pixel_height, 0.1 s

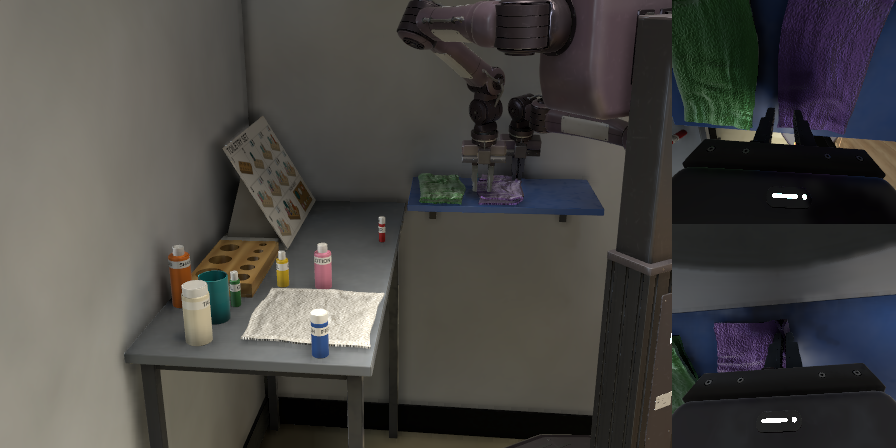R 502 587 2121, 1 98 21, 99 2 -14, 4. L 373 568 1955, 1 100 9, 99 0 -14, 26. Base. Camera 688, -1 32 95, 100 2 0

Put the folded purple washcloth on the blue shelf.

R516175101500500500496 L480187115502500500500 B500500500
